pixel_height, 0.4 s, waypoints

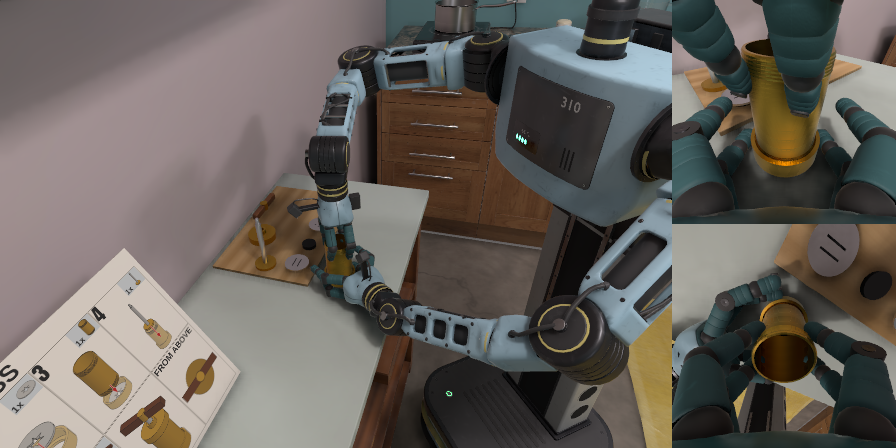R -34 607 733, 1 100 0, -23 0 97, 33, tips 20 -24 129, 19 26 130, -19 28 131, -19 -28 131. L -34 662 732, -51 18 84, 85 0 52, 95, tips 19 55 131, 19 -56 131, -19 -38 134, -19 40 133. Base. Camera 694, -4 60 80, 100 6 0

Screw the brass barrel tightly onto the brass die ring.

R337246087500510500467t500508498i500486494m501485495r501515494 L338266031500500500501t500500500i500500500m500520497r500479498 B500500500
